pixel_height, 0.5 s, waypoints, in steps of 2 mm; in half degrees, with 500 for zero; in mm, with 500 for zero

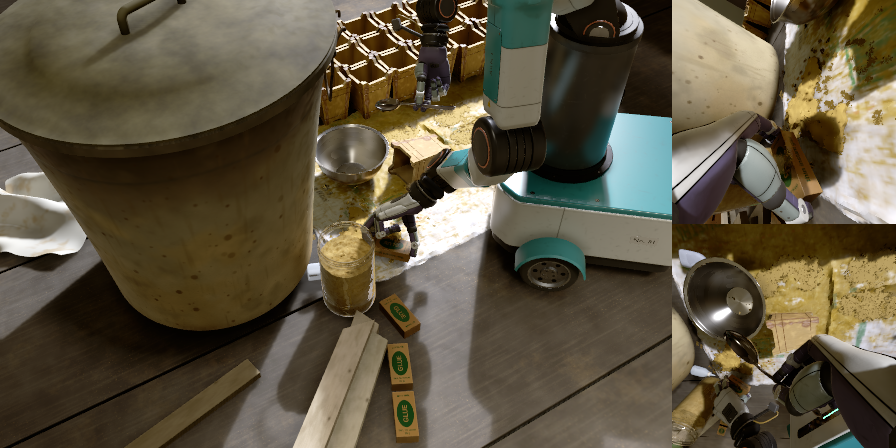R 148 978 1298, -23 30 -92, 16 95 27, 0, tips 16 42 121, 25 54 121, 7 56 122, -8 29 64, -17 31 56. L 63 1156 1025, -13 87 -47, 96 -1 -29, 88, tips 14 9 122, 24 -95 122, 6 -94 124, -8 -29 64, -17 -31 57. Camera 1204, -3 72 69, 100 4 0

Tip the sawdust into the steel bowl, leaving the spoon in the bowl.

R419104113t501510496i497492497m499496498r500500499l500500501 L364238026500539500486t502487502i499511502m500499500r500499501l501500502
